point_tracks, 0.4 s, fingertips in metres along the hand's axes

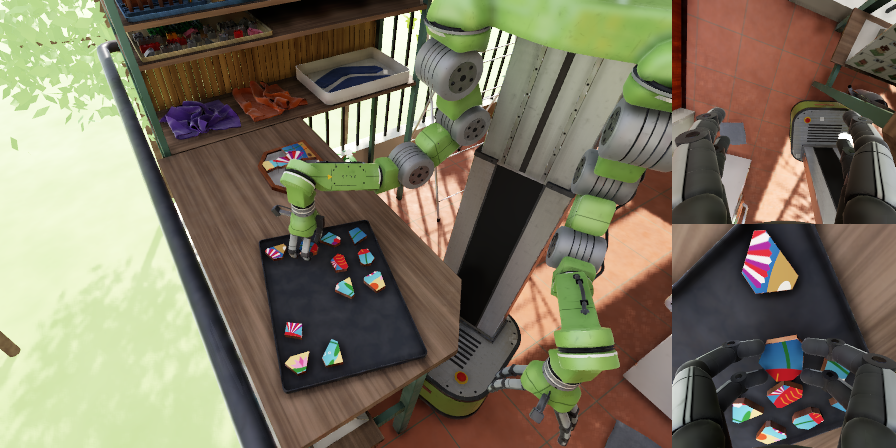R -80 69 1092, 1 70 71, 30 -68 67, 36, tips 18 -26 130, 18 26 130, -18 25 130, -18 -26 131. L 397 372 797, 1 70 72, -73 -48 48, 126, tips 18 74 147, 18 -74 147, -18 -74 147, -18 74 147. Base. Camera 872, -1 -70 -72
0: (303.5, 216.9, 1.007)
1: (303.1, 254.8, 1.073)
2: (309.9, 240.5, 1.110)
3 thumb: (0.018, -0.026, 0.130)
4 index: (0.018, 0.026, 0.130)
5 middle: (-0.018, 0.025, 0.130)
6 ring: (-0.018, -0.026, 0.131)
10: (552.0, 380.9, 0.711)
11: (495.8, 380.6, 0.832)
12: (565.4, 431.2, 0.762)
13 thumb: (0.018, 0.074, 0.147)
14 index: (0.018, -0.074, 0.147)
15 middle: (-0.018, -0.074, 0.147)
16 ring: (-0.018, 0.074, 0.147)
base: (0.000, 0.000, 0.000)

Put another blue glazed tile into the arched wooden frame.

0: (294.5, 187.5, 1.089)
1: (291.6, 220.1, 1.169)
2: (304.0, 215.6, 1.182)
3 thumb: (0.018, -0.019, 0.127)
4 index: (0.018, 0.013, 0.125)
5 middle: (-0.018, 0.014, 0.125)
6 ring: (-0.018, -0.012, 0.125)
10: (551.9, 380.7, 0.711)
11: (495.8, 380.6, 0.832)
12: (565.4, 431.1, 0.762)
